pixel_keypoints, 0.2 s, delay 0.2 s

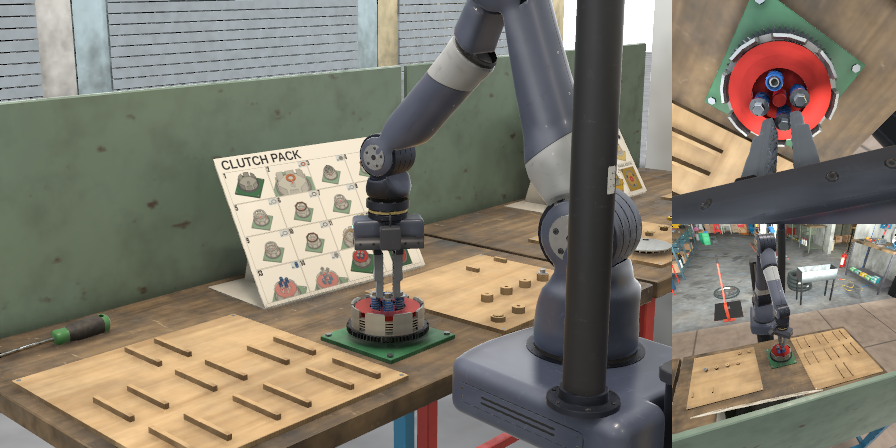R 85 107 1564, 1 97 23, 100 -3 5, 16. Base. Camera 1422, -2 -97 -23

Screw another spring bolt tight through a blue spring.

R549489500545596500557595500 B500500500
